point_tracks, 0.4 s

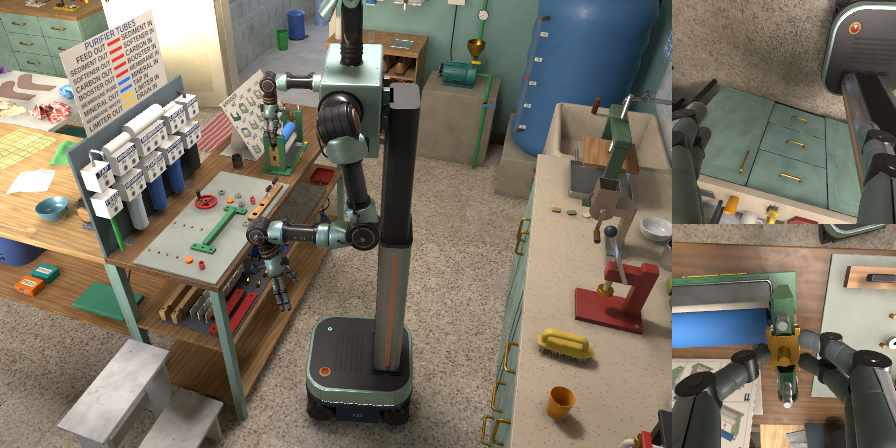R -268 -384 2258, 1 78 62, -25 60 -76, 22, tips 0 -20 145, 12 19 147, -12 20 147. L -146 218 1684, 36 84 41, 14 -48 86, 126, tips 0 75 145, 12 -74 147, -12 -74 147. Base. Camera 1293, -1 -78 -62
0: (270.1, 107.4, 2.183)
1: (274.1, 130.9, 2.274)
2: (270.7, 135.6, 2.242)
3: (0.000, -0.020, 0.145)
4: (0.012, 0.019, 0.147)
5: (-0.012, 0.020, 0.147)
10: (274.1, 261.0, 1.634)
11: (293.9, 278.2, 1.747)
12: (284.2, 305.5, 1.621)
13: (0.000, 0.075, 0.145)
14: (0.012, -0.074, 0.147)
15: (-0.012, -0.074, 0.147)
base: (0.000, 0.000, 0.000)

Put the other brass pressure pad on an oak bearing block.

0: (270.7, 115.2, 2.205)
1: (274.1, 139.0, 2.290)
2: (271.9, 142.0, 2.269)
3: (0.000, -0.011, 0.142)
4: (0.012, 0.012, 0.144)
5: (-0.012, 0.011, 0.144)
10: (274.1, 261.0, 1.634)
11: (293.9, 278.3, 1.747)
12: (284.2, 305.6, 1.621)
